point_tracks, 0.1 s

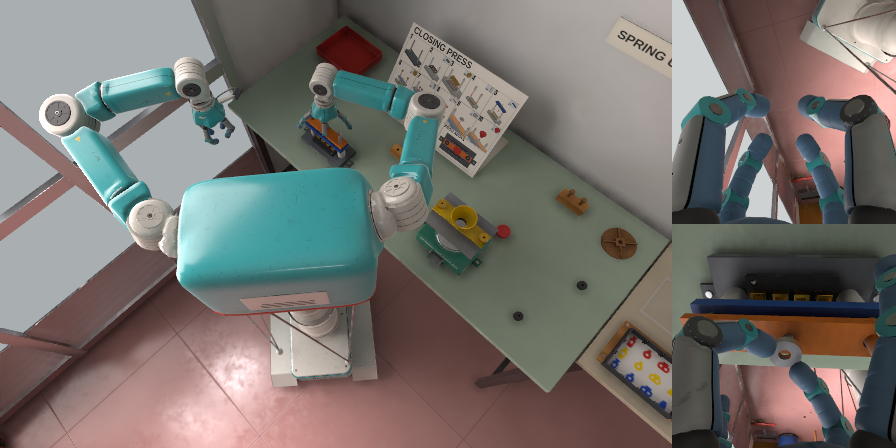R -36 -310 1384, -2 38 92, -1 92 -38, 18, tips 0 -17 111, 79 0 120, 0 15 111, -79 0 120. L -320 -249 1189, 6 39 92, 96 22 -15, 32, tips 0 23 123, 23 0 123, 0 -22 123, -23 0 123. Base. Camera 1258, -6 -39 -92
0: (323.6, 101.5, 1.274)
1: (324.0, 120.7, 1.392)
2: (323.7, 130.7, 1.377)
3: (0.000, -0.017, 0.111)
4: (0.079, 0.000, 0.120)
5: (0.000, 0.015, 0.111)
6: (-0.079, 0.000, 0.120)
10: (203.2, 103.7, 1.079)
11: (226.6, 133.7, 1.185)
12: (209.2, 130.1, 1.193)
13: (0.000, 0.023, 0.123)
14: (0.023, 0.000, 0.123)
15: (0.000, -0.022, 0.123)
16: (-0.023, 0.000, 0.123)
base: (0.000, 0.000, 0.000)

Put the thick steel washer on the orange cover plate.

0: (323.8, 101.7, 1.275)
1: (324.1, 123.1, 1.389)
2: (324.0, 129.2, 1.380)
3: (0.000, -0.013, 0.109)
4: (0.080, 0.000, 0.119)
5: (0.000, 0.010, 0.108)
6: (-0.079, 0.000, 0.119)
10: (203.1, 103.7, 1.079)
11: (226.5, 133.7, 1.185)
12: (209.2, 130.1, 1.193)
13: (0.000, 0.023, 0.124)
16: (-0.022, 0.000, 0.123)
